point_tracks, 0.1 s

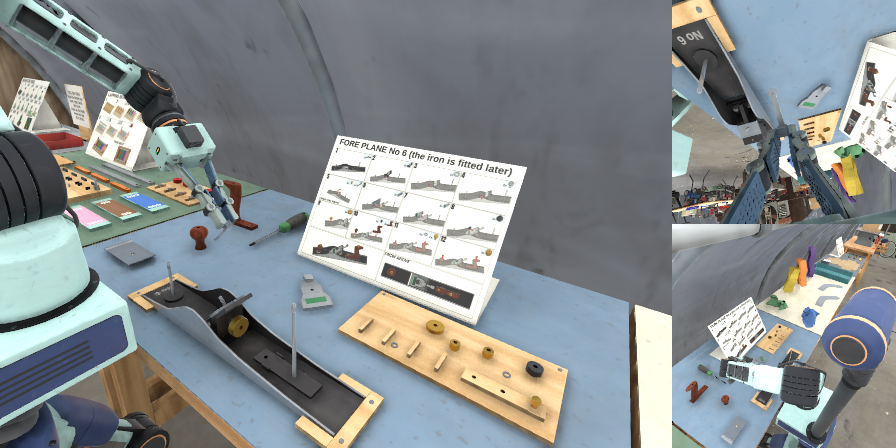R -209 -17 668, 53 84 -8, 60 -30 74, 13. Base. Camera 423, 4 -91 -41
0: (189.7, 160.1, 0.678)
1: (214.4, 216.4, 0.656)
2: (229.3, 211.3, 0.680)
base: (0.000, 0.000, 0.000)

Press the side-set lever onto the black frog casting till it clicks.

0: (189.7, 160.1, 0.678)
1: (217.4, 215.4, 0.661)
2: (226.4, 212.3, 0.676)
base: (-0.005, -0.007, 0.000)
